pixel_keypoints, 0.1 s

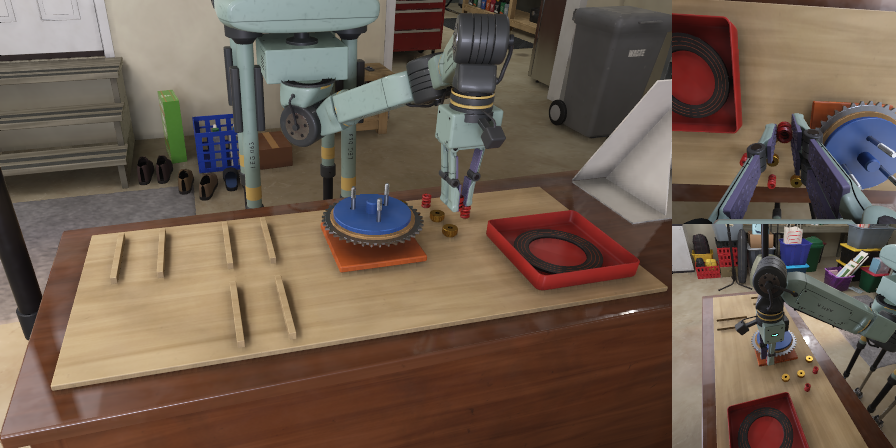R 200 -47 892, -1 87 49, -96 13 -25, 17. Base. Camera 520, 1 -87 -50

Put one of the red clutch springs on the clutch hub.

R600322475602428478584433476 B500500500
